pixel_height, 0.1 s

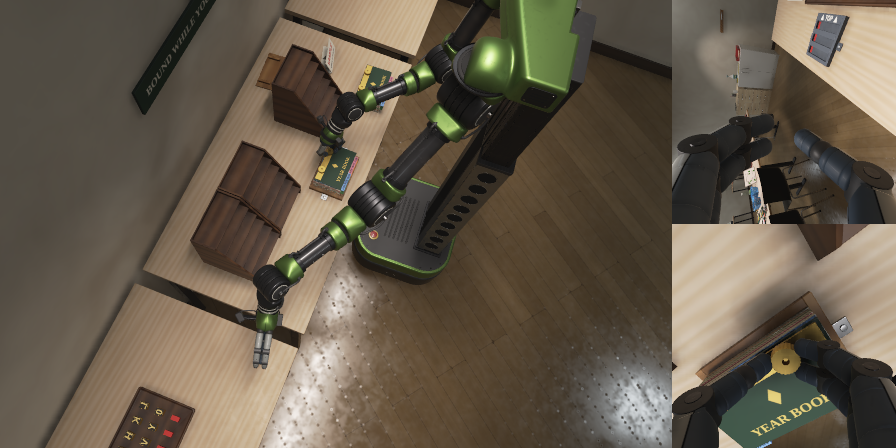R 100 1639 894, 1 100 0, 78 -1 63, 18, tips 0 -18 145, 12 17 146, -12 16 146. L -97 1423 128, -12 37 -92, -1 93 38, 18, tips 0 18 146, 12 -17 147, -12 -17 147. Base. Camera 1723, 7 94 35, 100 -7 0

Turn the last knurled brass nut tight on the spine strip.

R329150084500506500503t500497500i500502500m500502500 L260359300500500500499t500500500i500500500m500500500 B500500500
